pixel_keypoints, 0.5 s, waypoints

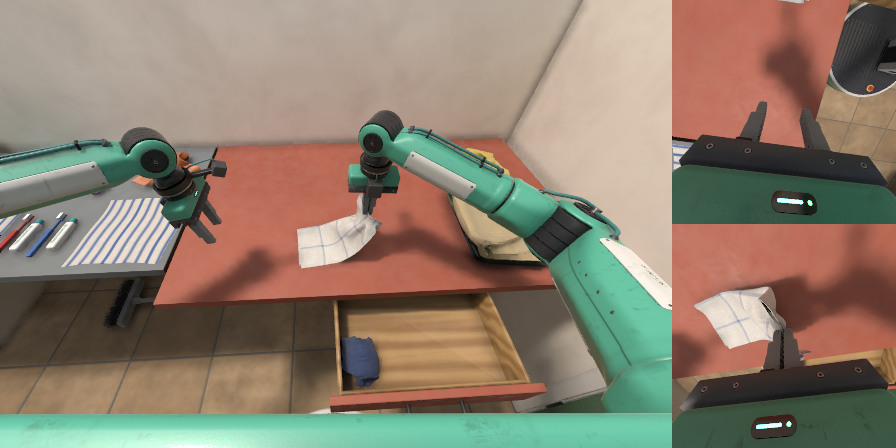R 80 -38 685, -4 67 74, 100 2 4, 2. L -283 12 617, 18 64 75, 6 75 -66, 46. Base. Head 0 48. Camera 1444, 0 -67 -75

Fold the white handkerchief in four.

R540381409530449421536448421 L345449500 B500500500 E500500
